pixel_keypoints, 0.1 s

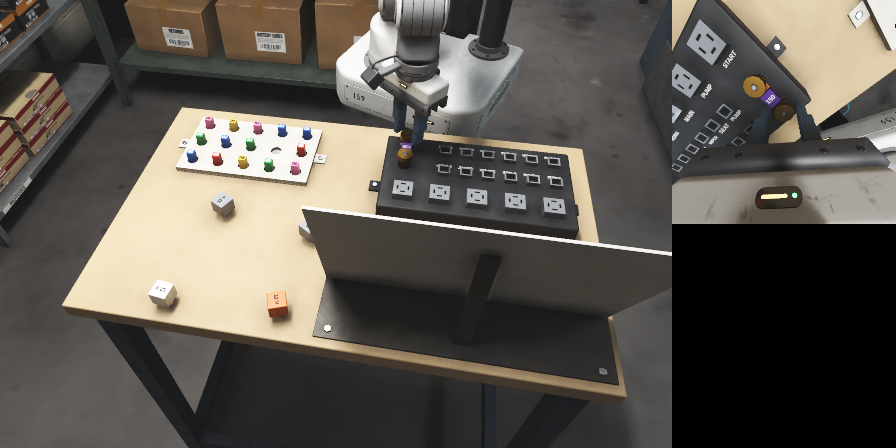R 128 -164 918, 2 65 76, -64 -58 51, 34. Base. Camera 679, -2 -65 -76

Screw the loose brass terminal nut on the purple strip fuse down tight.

R577272501575365510566356491
